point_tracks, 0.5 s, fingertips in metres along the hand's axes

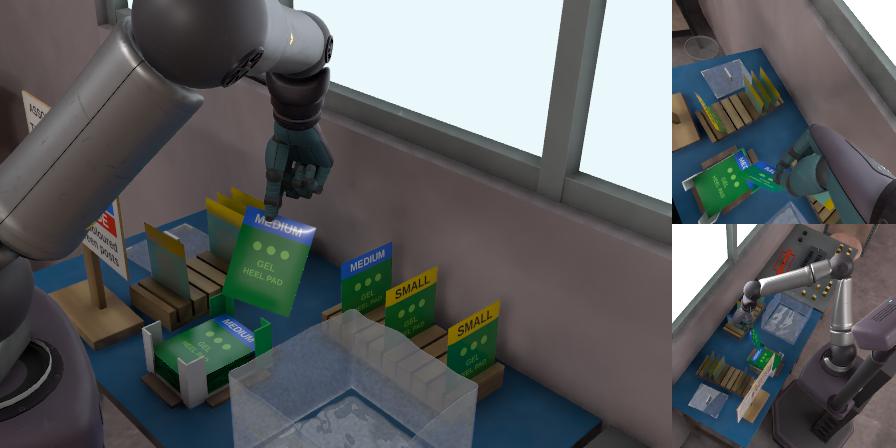R -82 -18 1074, -27 96 11, 27 -3 96, 0, tips 15 37 125, 17 51 125, 6 44 64, -10 42 58, -22 41 52. Base. Camera 707, 1 -88 -48
0: (297.0, 121.4, 1.062)
1: (270.5, 209.4, 1.065)
2: (275.7, 209.2, 1.084)
3 thumb: (0.015, 0.037, 0.125)
4 index: (0.017, 0.051, 0.125)
5 middle: (0.006, 0.044, 0.064)
6 ring: (-0.010, 0.042, 0.058)
7 little: (-0.022, 0.041, 0.052)
base: (0.000, 0.000, 0.000)

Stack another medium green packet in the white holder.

0: (250.5, 138.2, 1.077)
1: (209.9, 219.2, 1.077)
2: (219.4, 221.8, 1.093)
3 thumb: (0.017, 0.047, 0.122)
4 index: (0.017, 0.049, 0.124)
5 middle: (0.006, 0.045, 0.064)
6 ring: (-0.010, 0.043, 0.057)
7 little: (-0.021, 0.041, 0.052)
